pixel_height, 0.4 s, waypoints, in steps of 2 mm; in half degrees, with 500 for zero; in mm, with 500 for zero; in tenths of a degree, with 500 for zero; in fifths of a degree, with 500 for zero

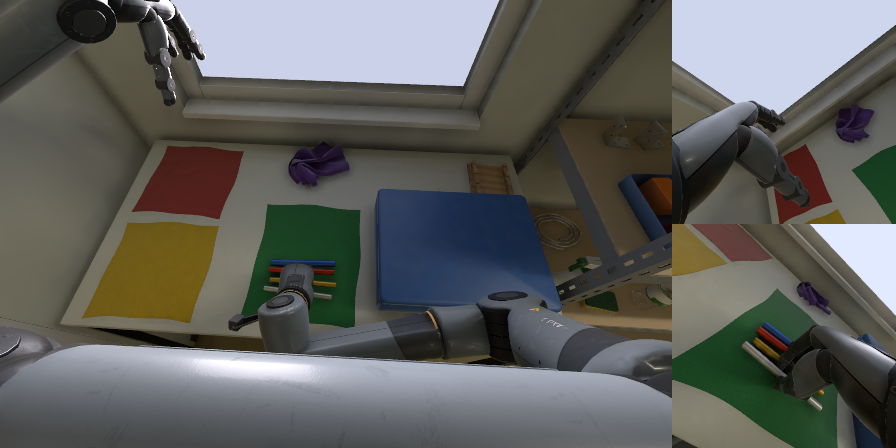R -93 652 197, 0 100 1, 4 -1 100, 7, tips 16 35 124, 25 59 125, 6 58 124, -13 56 121. L -247 274 438, 0 100 0, -5 0 -100, 96, tips 17 13 122, 29 -106 123, 6 -107 125, -18 -107 121. Base. Head 3 60. Camera 1472, 0 87 50, 100 0 0

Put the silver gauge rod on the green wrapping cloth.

R296286409500500500493t500512496i500492497m500499500r500497499 L180071599 B500500500
